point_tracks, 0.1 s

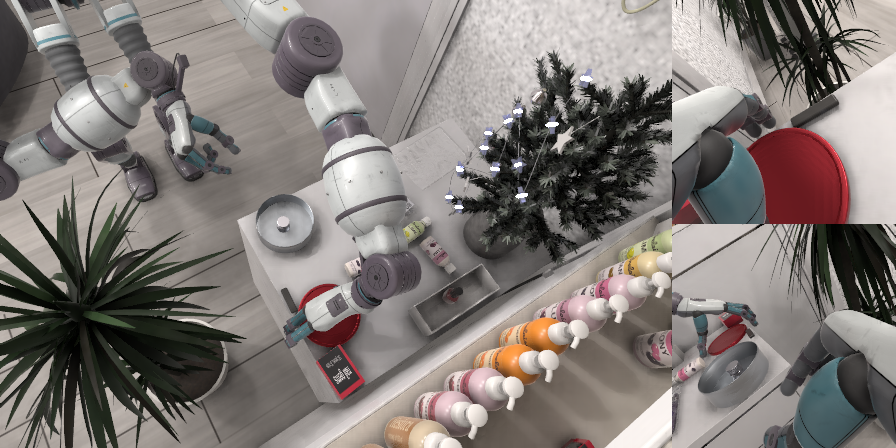R -258 -156 994, 78 42 47, -23 88 -40, 21, tips 21 29 153, 22 87 155, 9 54 93. L -24 204 930, -6 36 93, 86 -46 23, 119, tips 21 32 141, 30 -146 142, 6 -148 143. Camera 932, 11 -39 -91
0: (179.5, 131.7, 0.938)
1: (230.1, 150.8, 1.003)
2: (224.3, 165.0, 0.986)
3: (0.021, 0.029, 0.153)
4: (0.022, 0.087, 0.155)
5: (0.009, 0.054, 0.093)
10: (326.5, 304.5, 0.818)
11: (350.9, 298.4, 0.946)
12: (297.1, 329.8, 0.914)
13: (0.021, 0.032, 0.141)
14: (0.030, -0.146, 0.142)
15: (0.006, -0.148, 0.143)

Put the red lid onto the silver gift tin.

0: (179.5, 131.8, 0.938)
1: (230.1, 150.9, 1.003)
2: (224.3, 165.1, 0.986)
10: (326.6, 304.4, 0.817)
11: (351.0, 298.3, 0.945)
12: (297.2, 329.7, 0.913)
13: (0.021, 0.026, 0.144)
14: (0.030, -0.143, 0.143)
15: (0.006, -0.146, 0.143)
